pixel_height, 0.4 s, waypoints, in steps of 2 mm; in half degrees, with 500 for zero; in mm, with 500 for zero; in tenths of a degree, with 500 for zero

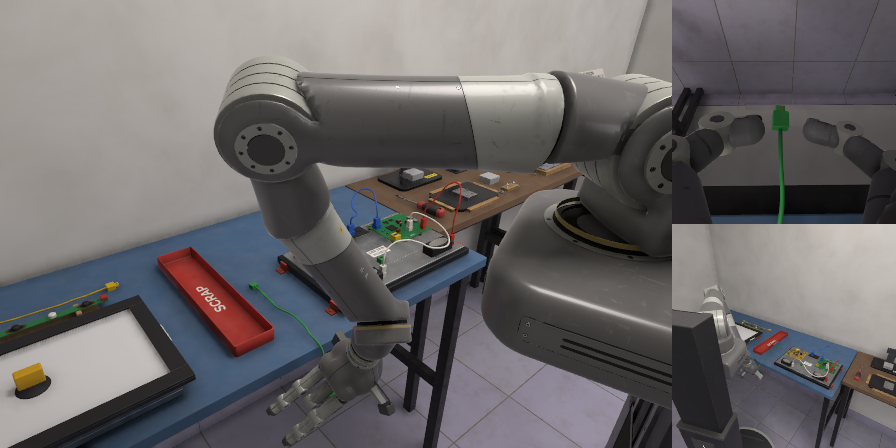R 16 735 662, -25 92 29, -80 -3 -59, 32, tips 0 -28 158, 30 125 157, 0 26 160, -30 125 157. Base. Camera 1447, 1 46 89, 100 -3 0

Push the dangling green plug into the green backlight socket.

R328394350501501500500t500500500i500499501m500500500r500500500 B500500500
